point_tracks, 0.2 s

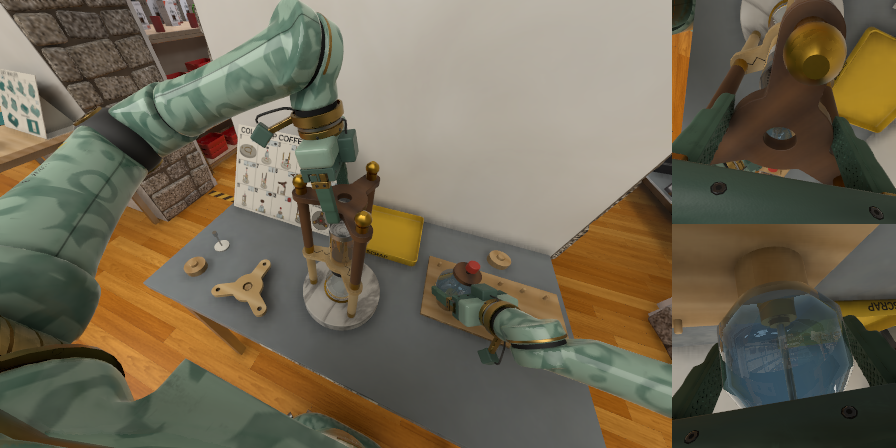R 298 163 560, -9 -11 99, -99 8 -8, 91. L 4 -43 392, 20 72 67, 22 -70 68, 78. Base. Head 22 46. Camera 1350, 0 -69 -72
0: (492.1, 312.6, 0.441)
1: (475.4, 285.8, 0.564)
2: (433.0, 290.6, 0.555)
10: (320.8, 130.2, 0.312)
11: (342.7, 182.2, 0.426)
12: (330.9, 217.5, 0.358)
base: (0.000, 0.000, 0.000)
head: (0.384, 0.804)

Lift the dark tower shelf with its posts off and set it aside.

0: (490.9, 313.5, 0.444)
1: (472.2, 287.2, 0.567)
2: (435.1, 291.5, 0.559)
10: (321.0, 128.7, 0.311)
11: (342.3, 183.0, 0.420)
12: (332.1, 213.7, 0.362)
